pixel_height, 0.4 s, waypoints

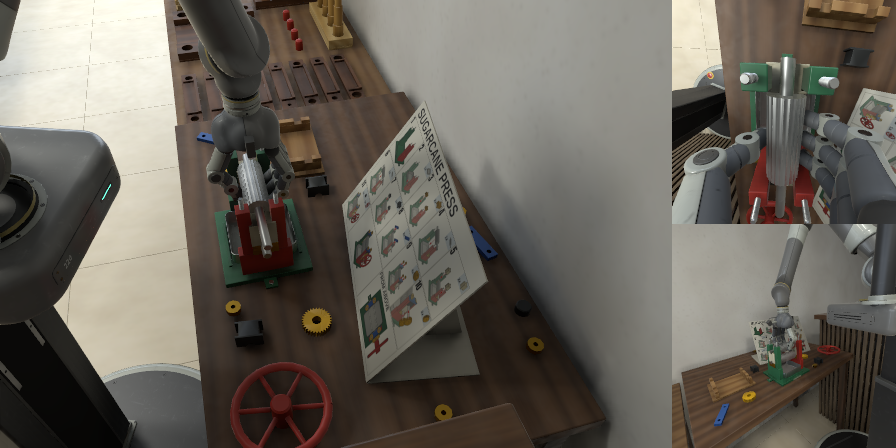R -150 689 741, 0 100 -1, 97 0 26, 38, tips 0 -32 175, 30 29 178, 0 29 178, -30 30 178. Base. Camera 845, 0 73 69, 100 0 0

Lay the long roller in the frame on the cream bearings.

R253186157500500500485t500529489i500483495m500482495r500485495 B500500500
